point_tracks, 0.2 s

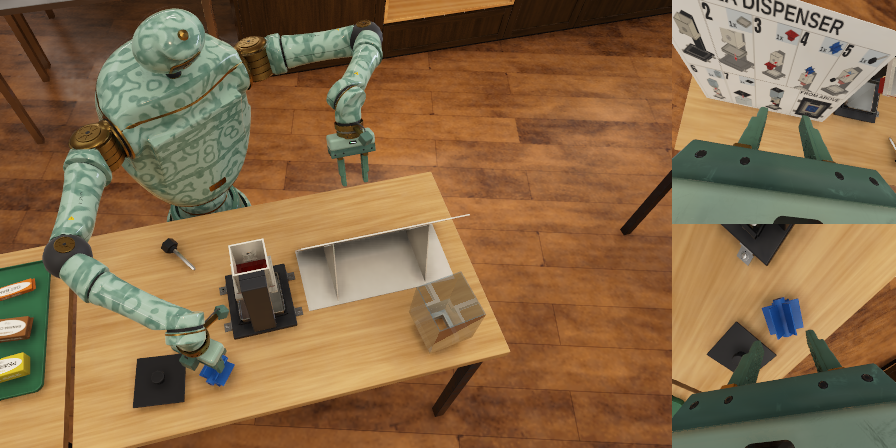R -300 321 1208, 0 55 84, 92 33 -22, 60. L 47 -115 1316, 11 86 49, -97 20 -13, 45. Base. Camera 2109, 1 -55 -84
0: (194.2, 342.4, 1.108)
1: (191.5, 354.0, 1.217)
2: (221.0, 367.3, 1.200)
10: (348.9, 132.9, 1.257)
11: (341.2, 180.2, 1.311)
12: (365.8, 175.4, 1.320)
base: (0.000, 0.000, 0.000)

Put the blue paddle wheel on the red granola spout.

0: (199.4, 344.1, 1.135)
1: (196.3, 355.5, 1.244)
2: (225.4, 368.2, 1.227)
10: (348.9, 133.0, 1.257)
11: (341.2, 180.3, 1.311)
12: (365.8, 175.5, 1.320)
